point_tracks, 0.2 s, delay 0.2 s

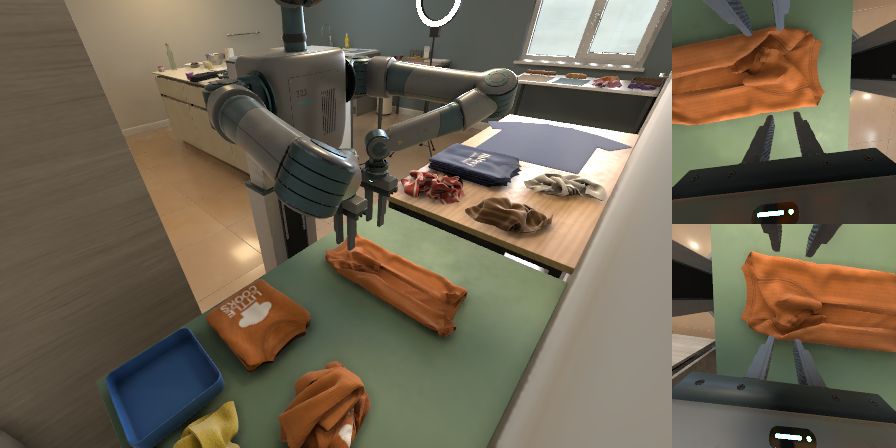R 29 56 933, 4 82 57, 72 38 -59, 36. L 129 -15 1024, 4 82 57, -72 -38 59, 36. Base. Camera 699, -4 -82 -57
0: (343.6, 207.8, 0.865)
1: (337.9, 237.6, 0.949)
2: (351.3, 245.2, 0.917)
10: (375.0, 186.6, 0.955)
11: (367.1, 215.5, 1.040)
12: (380.5, 221.8, 1.007)
base: (0.000, 0.000, 0.000)

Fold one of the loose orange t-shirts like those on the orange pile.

0: (342.4, 206.8, 0.867)
1: (337.1, 236.9, 0.951)
2: (350.5, 244.3, 0.918)
10: (373.8, 185.9, 0.957)
11: (366.3, 214.9, 1.042)
12: (379.6, 221.0, 1.009)
base: (-0.032, 0.000, 0.000)
